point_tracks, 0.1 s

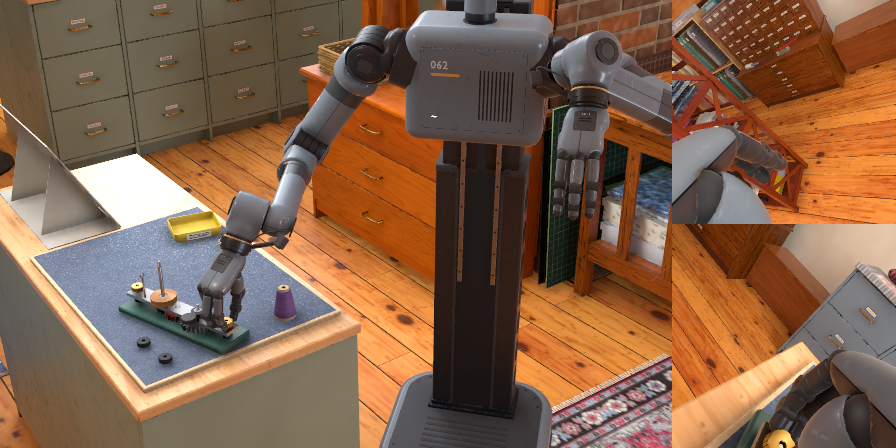R -219 191 1898, 3 89 46, -59 39 -71, 19, tips 17 29 123, 25 64 124, 6 64 124, -13 41 58. L 372 -50 1510, 4 89 45, 28 -44 85, 96, tips 17 13 122, 29 -106 123, 6 -107 125, -18 -107 121. Base. Camera 1094, -3 -89 -45
0: (221.1, 266.4, 1.843)
1: (232.4, 313.7, 1.912)
2: (219.5, 322.6, 1.885)
3: (0.017, 0.029, 0.123)
4: (0.025, 0.064, 0.124)
5: (0.006, 0.064, 0.124)
6: (-0.013, 0.041, 0.058)
10: (573.7, 121.3, 1.456)
11: (570.4, 177.2, 1.559)
12: (565.3, 207.5, 1.461)
13: (0.017, 0.013, 0.122)
14: (0.029, -0.106, 0.123)
15: (0.006, -0.107, 0.125)
16: (-0.018, -0.107, 0.121)
base: (0.000, 0.000, 0.000)

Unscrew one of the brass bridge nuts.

0: (219.9, 266.3, 1.845)
1: (226.7, 315.0, 1.910)
2: (223.7, 321.5, 1.889)
3: (0.018, 0.040, 0.121)
4: (0.025, 0.059, 0.123)
5: (0.006, 0.059, 0.122)
6: (-0.013, 0.041, 0.057)
10: (573.0, 121.5, 1.455)
11: (569.9, 177.4, 1.559)
12: (564.7, 207.7, 1.460)
